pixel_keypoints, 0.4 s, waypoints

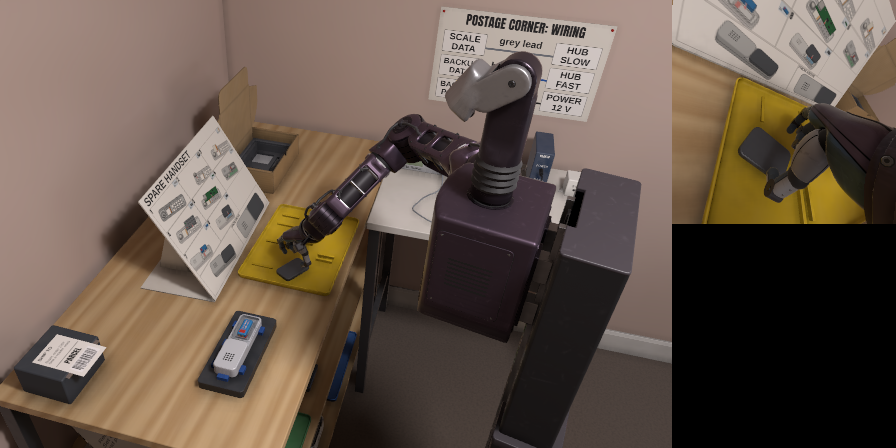R -106 89 1473, -3 80 60, -71 -45 55, 35, tips 13 6 94, 13 72 95, 5 36 62, -8 34 55, -18 33 50. Base. Camera 1003, 4 -80 -60

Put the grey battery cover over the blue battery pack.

R456512516465576514448559516t500499500i500500500m500500500r500500500l500500500
